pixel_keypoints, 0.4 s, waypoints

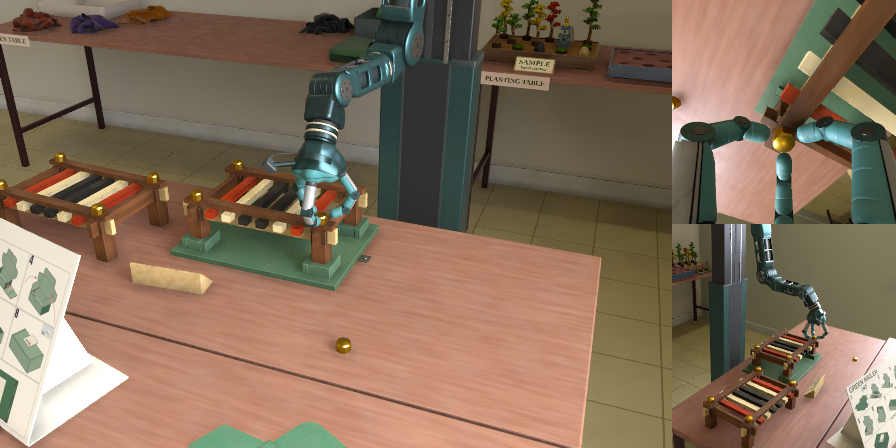R -28 -9 1285, 2 88 47, 34 -45 83, 34, tips 0 -26 136, 22 13 136, -22 13 136. Base. Camera 1466, 0 -88 -47

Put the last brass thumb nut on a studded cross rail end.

R484393494479490492490470496t500498500i502502500m498501500 B500500500
